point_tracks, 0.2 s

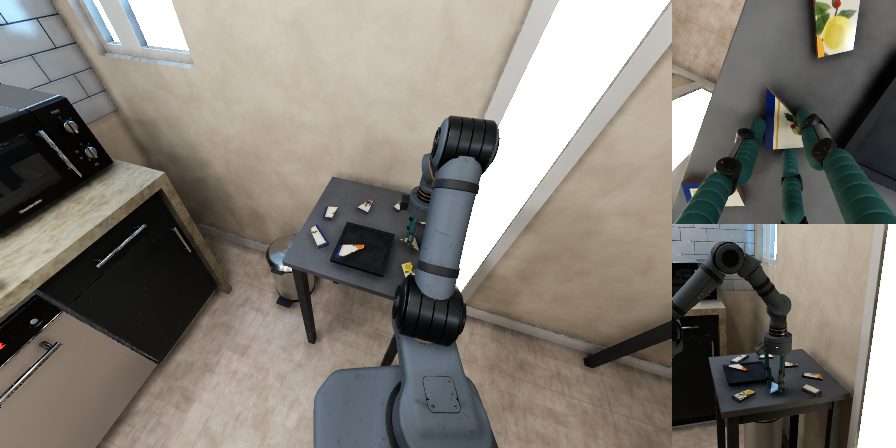R 263 53 901, 1 67 74, -65 56 -51, 40. Base. Camera 1548, 0 -67 -74
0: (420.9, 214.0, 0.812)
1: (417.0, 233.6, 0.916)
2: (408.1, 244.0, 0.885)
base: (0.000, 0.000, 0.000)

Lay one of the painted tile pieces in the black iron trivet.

0: (422.7, 209.2, 0.792)
1: (418.1, 229.7, 0.895)
2: (409.7, 239.2, 0.869)
